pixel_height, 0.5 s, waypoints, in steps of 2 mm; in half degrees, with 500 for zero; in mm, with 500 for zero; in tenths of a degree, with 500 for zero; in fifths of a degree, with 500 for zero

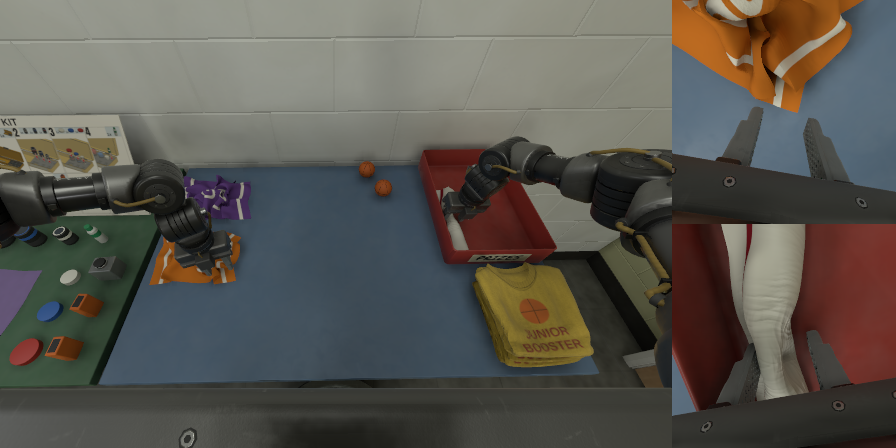R 363 684 515, -1 98 19, 100 0 3, 46. L -302 640 320, 0 100 0, 95 0 32, 42. Base. Head 0 54. Camera 1509, 0 81 58, 100 0 0

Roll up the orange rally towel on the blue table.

R468200468501481496500 L218267434 B500500500 E500500
